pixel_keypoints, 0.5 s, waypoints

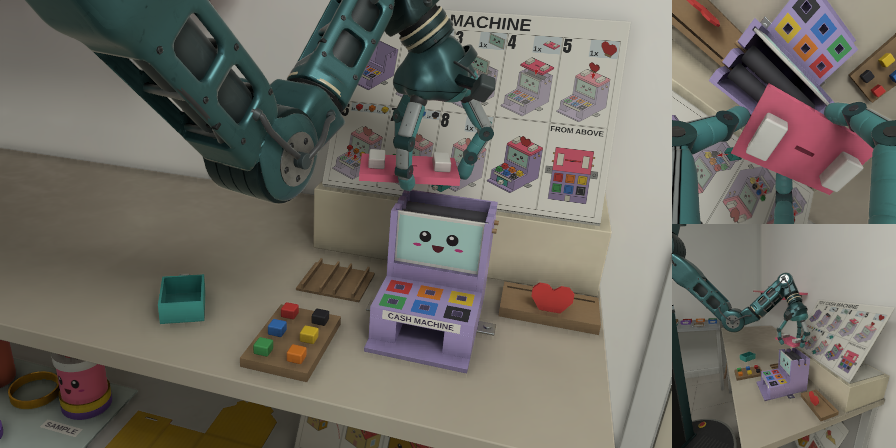R 116 -73 813, -2 91 42, -100 -5 5, 82, tips 0 -45 152, 44 26 152, -45 26 153. Base. Camera 456, 3 -91 -42

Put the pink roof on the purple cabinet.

R642309474666460463596445486t500502499i488494498m513494498 B500500500
